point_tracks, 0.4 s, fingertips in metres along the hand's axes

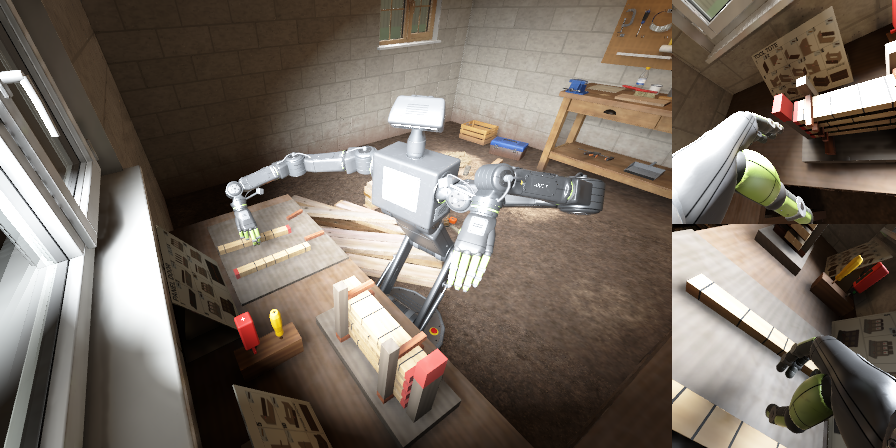R -353 65 1321, 4 81 58, 49 49 -72, 43, tips 15 18 125, 24 76 126, 6 76 125, -10 40 66, -21 39 59. L 300 105 744, 4 81 59, 51 -52 68, 96, tips 15 12 123, 21 -106 124, 4 -106 125, -13 -107 122, -28 -104 102. Base. Camera 896, -3 -81 -59
0: (247.5, 215.0, 1.251)
1: (251.0, 234.3, 1.343)
2: (255.4, 242.0, 1.298)
3 thumb: (0.015, 0.018, 0.125)
4 index: (0.024, 0.076, 0.126)
5 middle: (0.006, 0.076, 0.125)
6 ring: (-0.010, 0.040, 0.066)
7 little: (-0.021, 0.039, 0.059)
10: (469.3, 226.6, 0.673)
11: (464.1, 252.2, 0.783)
12: (452.6, 281.8, 0.704)
13 thumb: (0.015, 0.012, 0.123)
14 index: (0.021, -0.106, 0.124)
15 middle: (0.004, -0.106, 0.125)
16 ring: (-0.013, -0.107, 0.122)
17 little: (-0.028, -0.104, 0.102)
base: (0.000, 0.000, 0.000)

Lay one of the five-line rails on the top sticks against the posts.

0: (247.9, 215.0, 1.249)
1: (251.3, 234.2, 1.341)
2: (255.7, 242.0, 1.296)
7 little: (-0.021, 0.040, 0.059)
10: (470.8, 227.4, 0.672)
11: (465.3, 252.9, 0.782)
12: (453.9, 282.6, 0.703)
base: (-0.013, -0.034, -0.049)
